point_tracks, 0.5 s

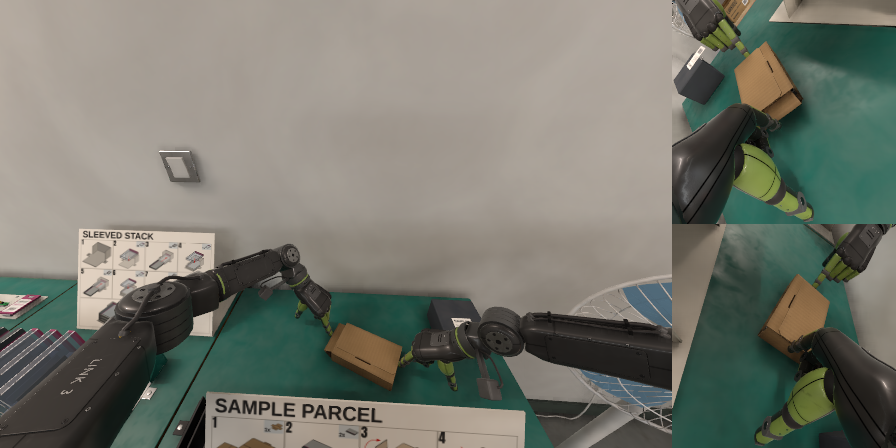R 212 354 533, 7 88 47, -89 -16 43, 72, tips 15 -12 123, 15 106 124, 6 44 74, -10 41 66, -22 39 59. L -64 292 663, -6 85 53, -89 -29 36, 70, tips 15 12 123, 16 -102 125, 6 -43 74, -10 -40 66, -21 -39 60. Base. Camera 620, 0 -86 -51
0: (431.7, 340.6, 0.477)
1: (446.3, 382.2, 0.514)
2: (405.0, 364.8, 0.553)
3: (0.015, -0.012, 0.123)
4: (0.015, 0.106, 0.124)
5: (0.006, 0.044, 0.074)
6: (-0.010, 0.041, 0.066)
7: (-0.022, 0.039, 0.059)
10: (313.7, 295.1, 0.600)
11: (300.5, 316.2, 0.679)
12: (326.7, 329.9, 0.647)
13: (0.015, 0.012, 0.123)
14: (0.016, -0.102, 0.125)
15: (0.006, -0.043, 0.074)
16: (-0.010, -0.040, 0.066)
17: (-0.021, -0.039, 0.060)
base: (0.000, 0.000, 0.000)

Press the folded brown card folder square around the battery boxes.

0: (430.6, 340.1, 0.478)
1: (445.1, 381.7, 0.514)
2: (404.0, 364.3, 0.553)
3: (0.015, -0.011, 0.123)
4: (0.015, 0.107, 0.123)
6: (-0.010, 0.041, 0.067)
7: (-0.021, 0.039, 0.059)
10: (319.8, 295.6, 0.587)
11: (305.6, 317.0, 0.666)
12: (332.7, 331.0, 0.634)
14: (0.016, -0.106, 0.123)
15: (0.006, -0.044, 0.074)
